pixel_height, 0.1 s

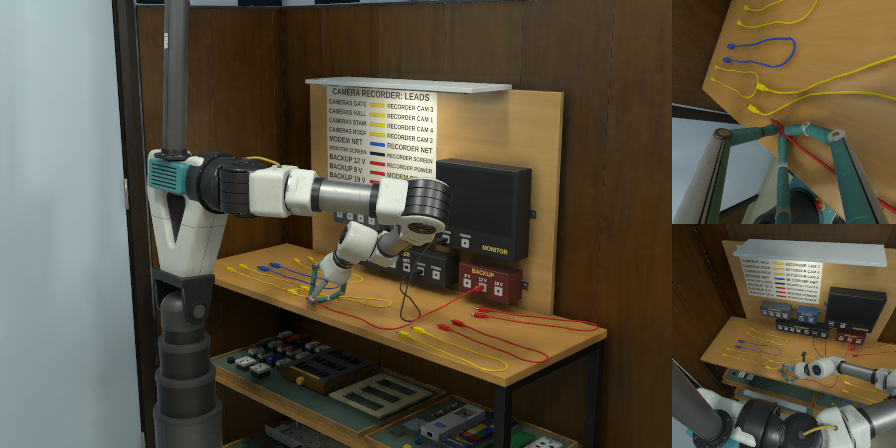R -66 706 2150, -38 71 60, 38 71 -59, 7, tips 0 -14 200, 8 2 199, -7 2 198. Base. Camera 717, 0 23 97, 100 1 0

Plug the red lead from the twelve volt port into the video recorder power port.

R313293026500500500493t500501500i491499498m509499497 B500500500
